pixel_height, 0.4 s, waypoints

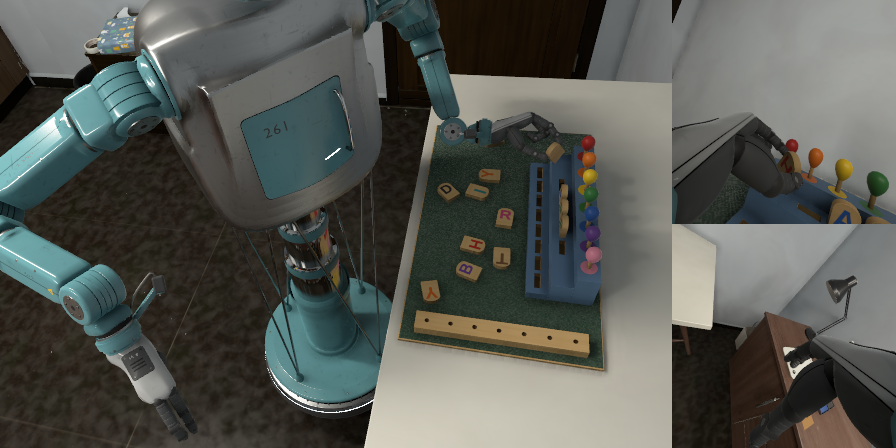R -364 850 356, 0 100 0, 53 0 -85, 96, tips 15 -12 123, 21 106 124, 4 106 125. L 373 954 950, 68 30 -67, -72 40 -56, 19, tips 15 -23 124, 15 -69 126, 7 -45 63. Camera 1086, -9 77 63, 99 12 0

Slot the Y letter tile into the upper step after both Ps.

R174398237 L555156131462455533485t501487497i501511498m500500500
